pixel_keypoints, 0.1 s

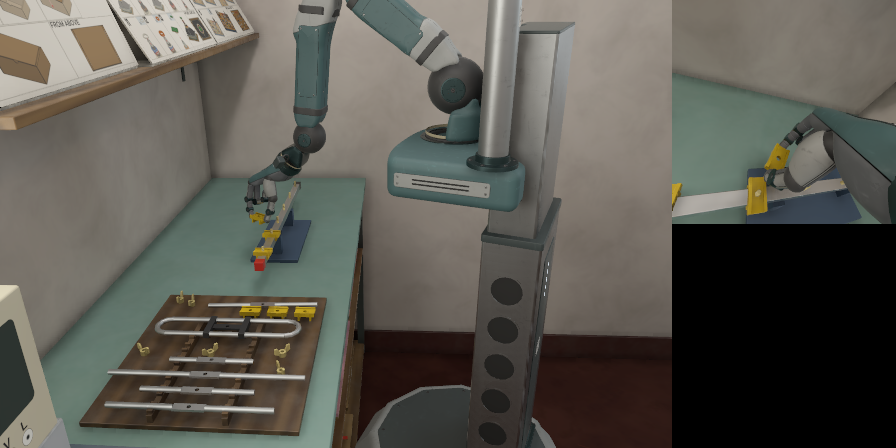R -189 -22 1373, -14 97 17, -79 -22 57, 22, tips 15 21 124, 16 71 126, 6 45 62. Base. Camera 623, -3 -92 -39

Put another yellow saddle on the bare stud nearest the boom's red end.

R444404526440476531434472526t501508499i501492499m500500500 B500500500
